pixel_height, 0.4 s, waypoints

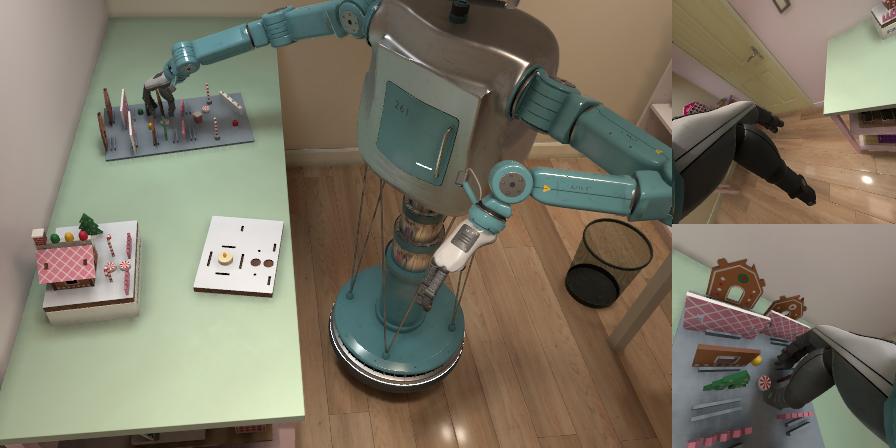R -462 1095 1458, 0 100 -1, -92 0 40, 48, tips 15 15 125, 21 78 125, 4 78 126. L 241 849 653, 0 100 0, 69 0 73, 96, tips 15 12 123, 21 -106 124, 4 -106 125. Base. Camera 1162, 4 73 68, 100 -6 0

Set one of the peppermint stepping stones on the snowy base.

R161109063500500500499t500500500i500500500m500500500 L442282313 B500500500
